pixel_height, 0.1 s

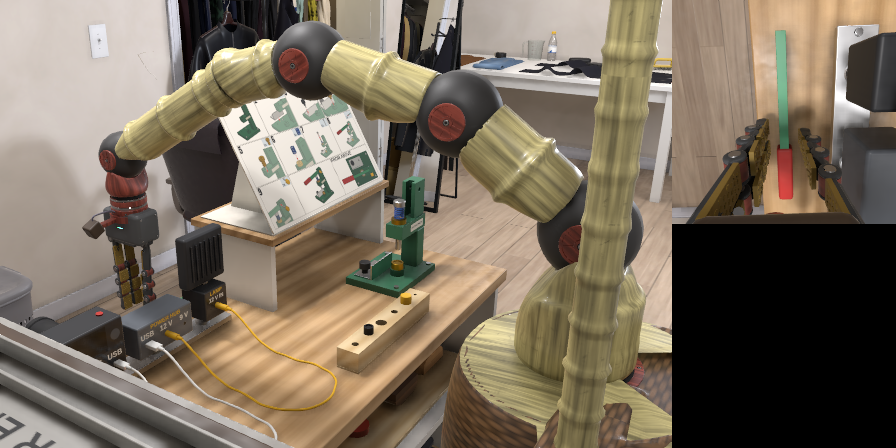R -370 602 1185, 0 100 0, 84 0 -54, 32. Base. Camera 668, 0 36 93, 100 0 0

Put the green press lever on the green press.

R140308043500501500500
